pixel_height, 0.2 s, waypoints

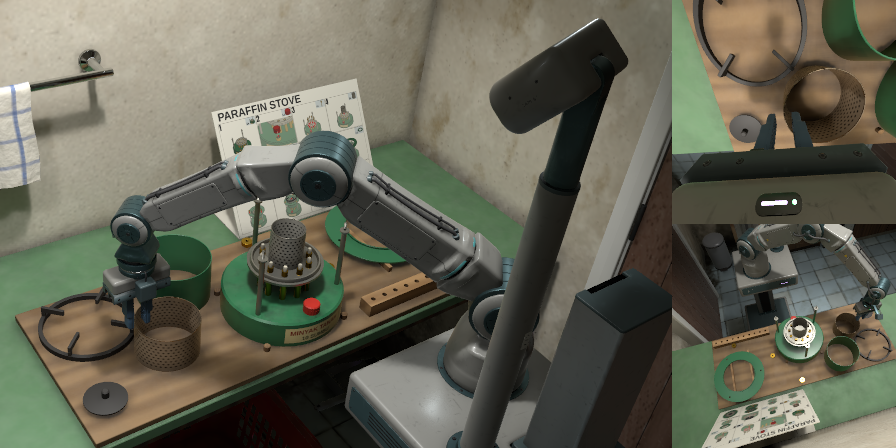R -237 1131 1226, 0 100 0, 80 0 60, 22. Base. Camera 1253, 7 58 81, 99 -12 0

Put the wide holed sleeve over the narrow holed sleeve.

R137325103 B500500500
